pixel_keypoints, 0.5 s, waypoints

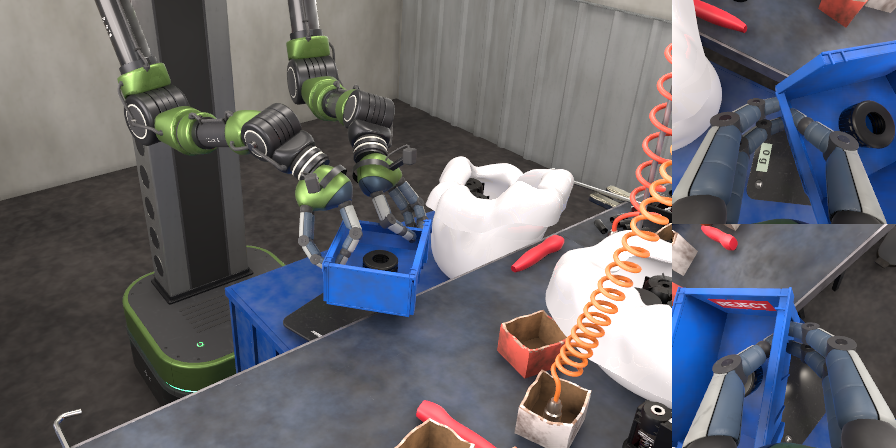R -3 59 1077, 14 98 -15, -98 16 11, 0, tips 0 -7 144, 12 9 146, -12 7 145. L 132 15 1197, 51 86 -3, -59 32 -74, 0, tips 0 9 144, 12 -10 146, -12 -2 145. Camera 800, 0 -86 -51

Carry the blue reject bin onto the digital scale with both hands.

R464458579480560580469563580t500524485i500480490m500481490 L513437573544522574550516573t500479488i500524488m500512494
